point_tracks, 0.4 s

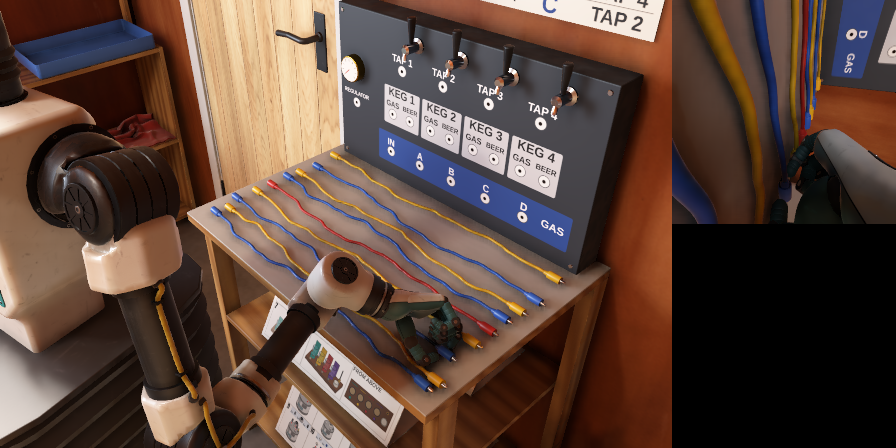R 178 212 984, 53 83 -15, 77 -40 51, 14, tips 17 26 107, 17 67 108, 6 43 74, -10 40 66, -22 39 60. Base. Camera 754, -4 -81 -58
0: (405.3, 291.7, 1.002)
1: (439.5, 361.0, 0.975)
2: (453.9, 350.1, 0.992)
3: (0.017, 0.026, 0.107)
4: (0.017, 0.067, 0.108)
5: (0.006, 0.043, 0.074)
6: (-0.010, 0.040, 0.066)
7: (-0.022, 0.039, 0.060)
base: (0.000, 0.000, 0.000)

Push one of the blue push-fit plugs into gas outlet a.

0: (410.8, 269.0, 0.965)
1: (440.1, 342.1, 0.954)
2: (454.7, 331.4, 0.971)
3: (0.018, 0.027, 0.106)
4: (0.017, 0.068, 0.108)
7: (-0.021, 0.039, 0.060)
